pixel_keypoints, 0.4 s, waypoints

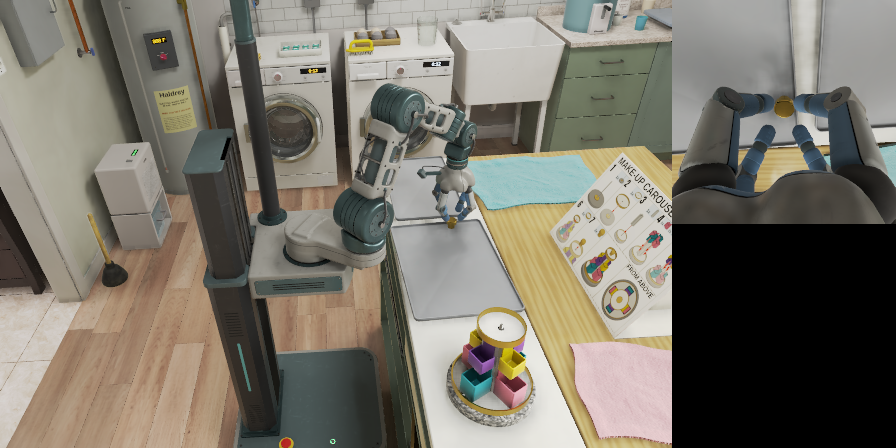R 348 -37 1555, 6 81 58, 73 -43 53, 40, tips 0 -29 158, 29 0 158, 0 30 157, -30 0 157. Base. Camera 961, -5 -81 -59

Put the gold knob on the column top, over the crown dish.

R617439510608495511619485508t500500500i500500500m500500500r500500500 B500500500
